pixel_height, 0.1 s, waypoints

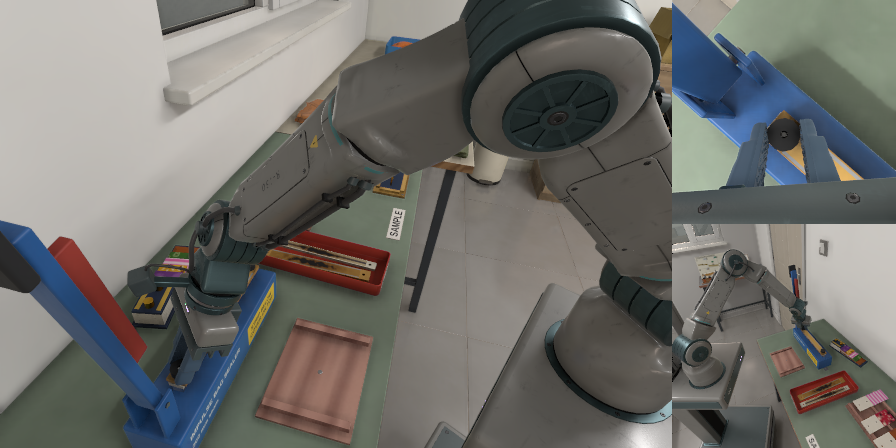R -179 499 323, -37 91 -21, -52 -1 85, 26. Base. Camera 609, 4 59 80, 100 -7 0

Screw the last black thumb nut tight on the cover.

R181365112500535500524 B500500500
